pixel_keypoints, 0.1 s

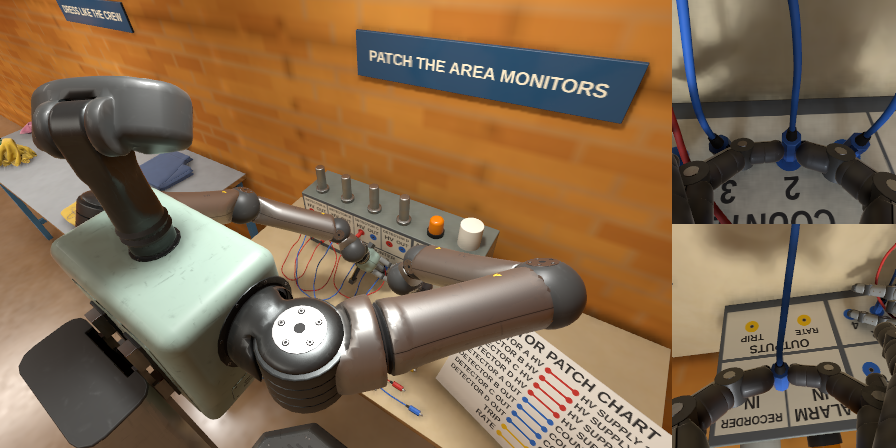R 242 181 1055, 38 24 89, -81 -39 44, 8, tips 0 -16 129, 23 78 145, 0 10 132, -23 77 145. L 133 142 1318, 35 28 89, -78 -45 45, 8, tips 0 18 130, 23 -91 138, 0 -8 131, -23 -92 137. Base. Camera 1071, -9 -73 -68

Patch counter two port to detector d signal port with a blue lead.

R576587500587596502581591499t500509493i500500500m500488494r500500500 L527548499534557498539560501t500497498i500493495m500498497r500495497 B500500500
